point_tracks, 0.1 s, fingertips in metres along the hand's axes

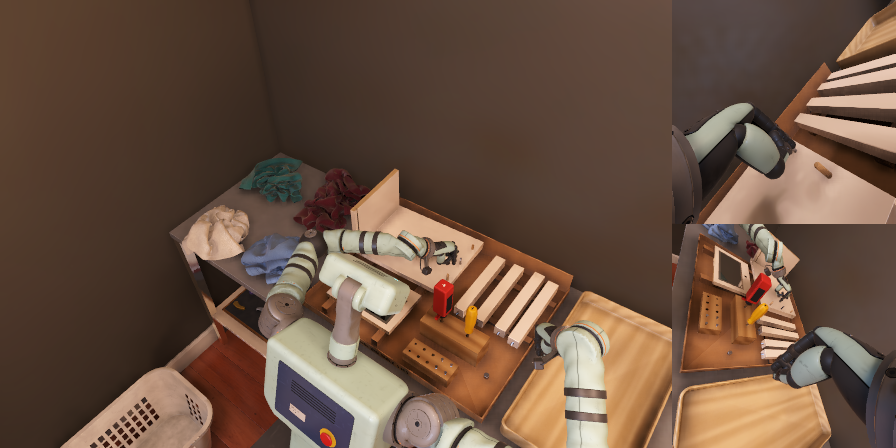R 463 290 1192, 9 72 69, -8 -68 72, 0, tips 10 35 104, 17 41 105, 4 42 105. L 363 119 1640, 42 61 68, -81 59 -3, 0, tips 18 -37 67, 15 -40 105, 5 -37 62. Base. Camera 1373, -9 -72 -69
0: (550.2, 319.9, 1.109)
1: (541.9, 355.2, 1.184)
2: (538.7, 347.6, 1.199)
3 thumb: (0.010, 0.035, 0.104)
4 index: (0.017, 0.041, 0.105)
5 middle: (0.004, 0.042, 0.105)
10: (440.8, 238.6, 1.559)
11: (449.2, 263.2, 1.640)
12: (454.4, 259.4, 1.641)
13 thumb: (0.018, -0.037, 0.067)
14 index: (0.015, -0.040, 0.105)
15 middle: (0.005, -0.037, 0.062)
base: (0.000, 0.000, 0.000)

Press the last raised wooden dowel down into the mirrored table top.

0: (550.1, 319.9, 1.109)
1: (541.9, 355.3, 1.185)
2: (538.6, 347.7, 1.199)
3 thumb: (0.009, 0.037, 0.103)
4 index: (0.018, 0.039, 0.104)
5 middle: (0.003, 0.040, 0.104)
10: (436.4, 245.6, 1.556)
11: (444.5, 270.4, 1.636)
12: (449.8, 266.7, 1.636)
15 middle: (0.005, -0.036, 0.062)
